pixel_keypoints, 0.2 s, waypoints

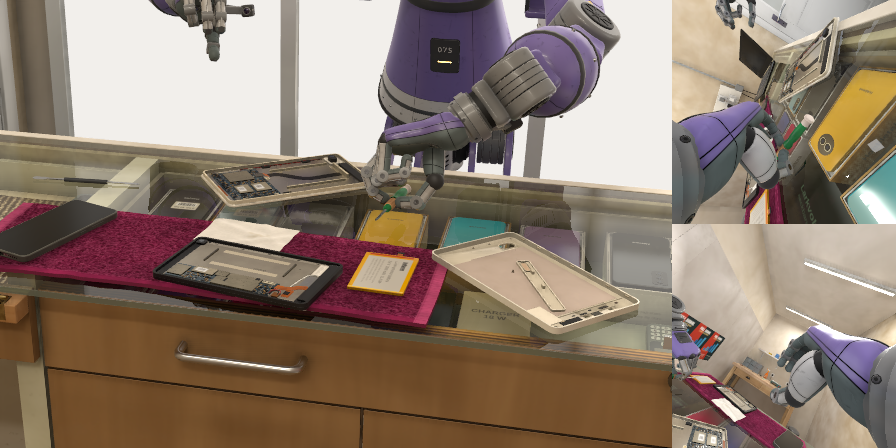R -169 -256 1498, 14 82 -56, 9 -58 -81, 35, tips 15 21 124, 24 72 125, 6 72 125, -10 41 66. L 68 -18 1362, -33 95 -3, 92 31 -23, 0, tips 18 -38 106, 19 -59 108, 6 -45 63, -10 -43 55. Camera 538, 2 -92 -39

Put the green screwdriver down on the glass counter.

R371139500378246501378199499t500500500i500499500m500501500r500500500 L582347503562484499544476501t501493497i501505497m500500500r500500500
